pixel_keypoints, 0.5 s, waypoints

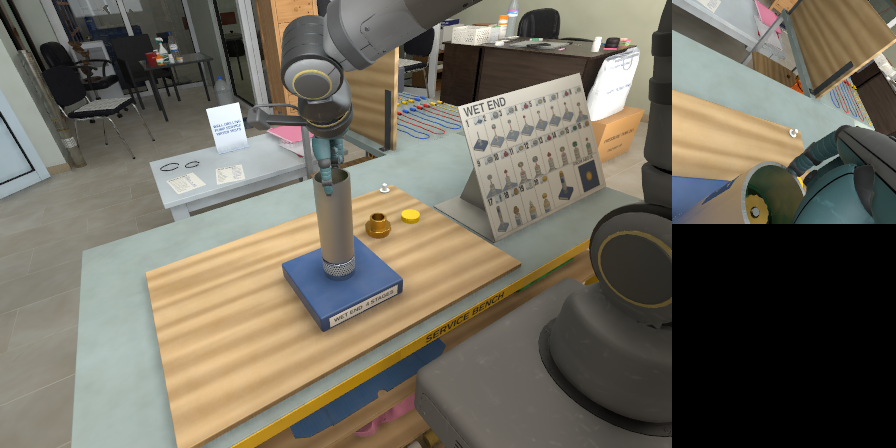R -6 -72 561, 7 84 54, 17 -54 82, 36, tips 12 7 105, 12 73 105, 6 37 53. Base. Camera 1273, -7 -83 -56

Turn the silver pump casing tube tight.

R488315497482434536507427467t502518498i502478497m500500500 B500500500
